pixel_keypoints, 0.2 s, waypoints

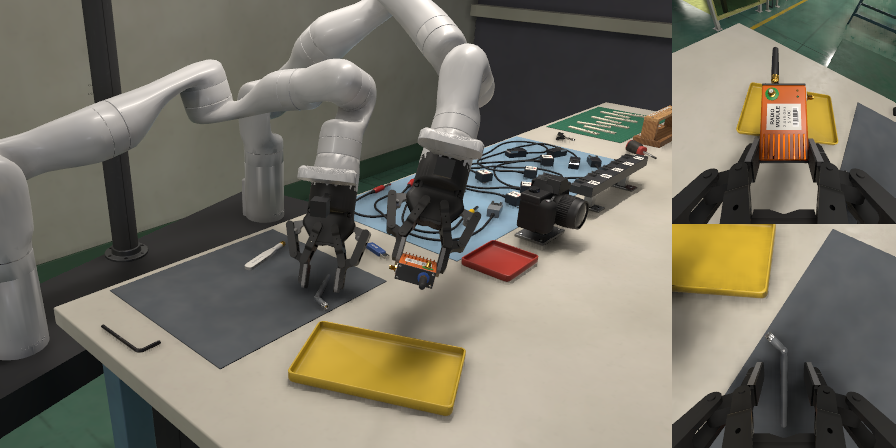R -22 81 1029, -13 99 -10, -97 -11 20, 45. L 118 43 908, -29 88 -37, -96 -26 13, 49. Camera 520, 2 -91 -41

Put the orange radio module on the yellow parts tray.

R495466501499580502470574499 L603434500562536499604553501
